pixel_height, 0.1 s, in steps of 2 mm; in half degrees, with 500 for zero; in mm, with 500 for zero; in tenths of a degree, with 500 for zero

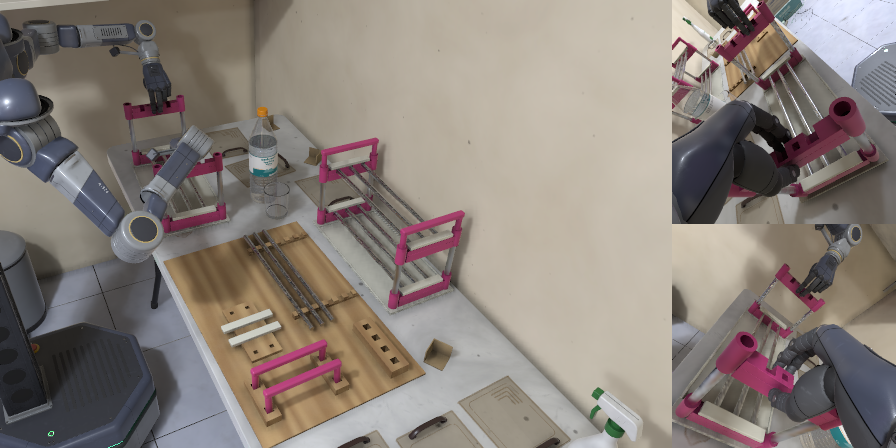R -378 915 1421, -9 96 26, -43 -28 86, 18, tips 15 29 124, 24 62 125, 6 62 125, -10 43 56, -22 41 51. L -538 920 1786, 0 100 0, -45 0 90, 17, tips 15 -29 124, 23 -61 125, 6 -61 125, -10 -43 55, -22 -42 51. Base. Camera 1868, 4 61 79, 100 -6 0

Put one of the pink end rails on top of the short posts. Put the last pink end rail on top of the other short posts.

R180169475500500500485t501518494i498492497m499492497r500500500l500500500 L155108472500500500485t502480494i498511496m500508497r500500500l500500500 B500500500
